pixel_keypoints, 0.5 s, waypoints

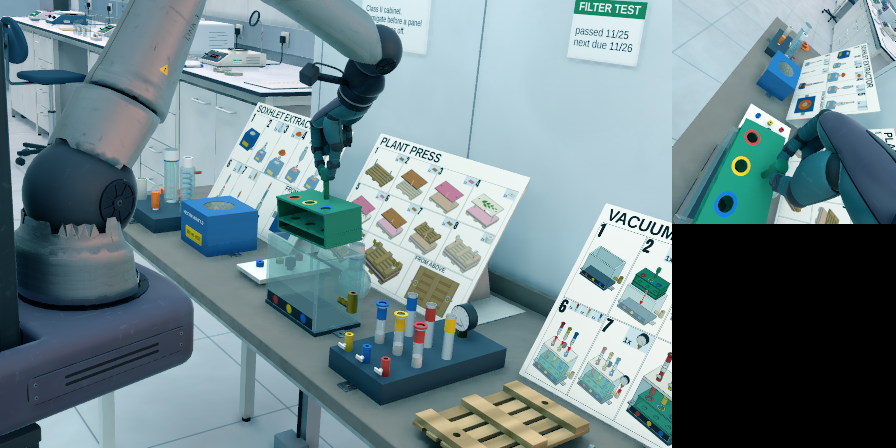R -16 -91 1313, -4 96 27, -50 -25 83, 4, tips 15 34 124, 15 61 125, 6 45 63, -10 43 55, -22 41 51. Base. Camera 1340, 7 -95 -29

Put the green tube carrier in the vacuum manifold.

R491325503492432506486429503t502518494i503481493m500500500r500500500l500500500 B500500500
